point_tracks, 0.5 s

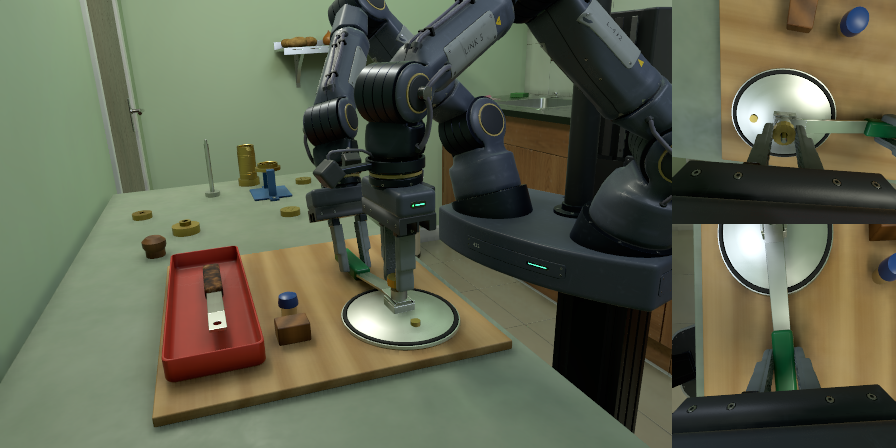R 29 60 802, 17 99 -2, -94 15 -29, 25. L 78 65 643, 6 95 30, -33 -27 91, 26. Base. Camera 332, -6 -95 -30
0: (340.7, 186.3, 0.804)
1: (366.9, 259.0, 0.808)
2: (340.2, 264.1, 0.795)
10: (394.8, 181.6, 0.606)
11: (389.5, 268.1, 0.664)
12: (405.7, 281.4, 0.622)
base: (0.000, 0.000, 0.000)

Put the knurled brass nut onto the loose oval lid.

0: (340.7, 187.3, 0.805)
1: (359.5, 261.3, 0.805)
2: (347.7, 263.5, 0.800)
10: (394.3, 183.3, 0.607)
11: (397.2, 272.8, 0.653)
12: (396.0, 279.4, 0.634)
